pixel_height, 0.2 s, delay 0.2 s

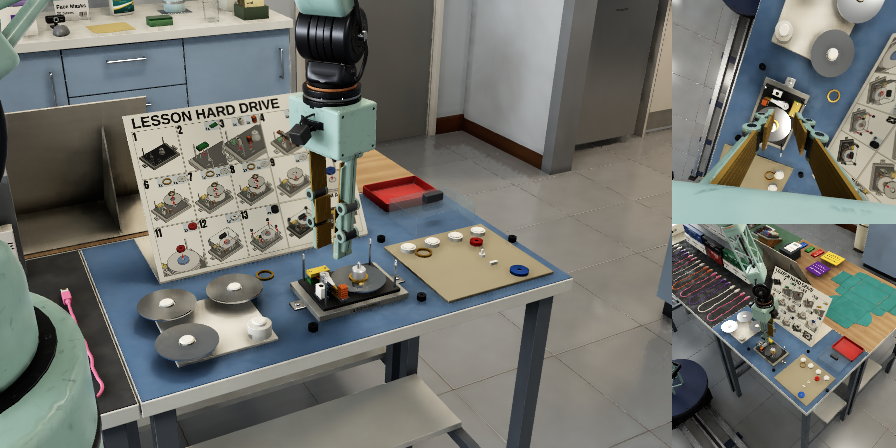R -4 563 1094, 0 100 1, -66 0 75, 38. Base. Camera 665, 0 44 90, 100 0 0

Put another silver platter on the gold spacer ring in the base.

R268242102499500500500 B500500500
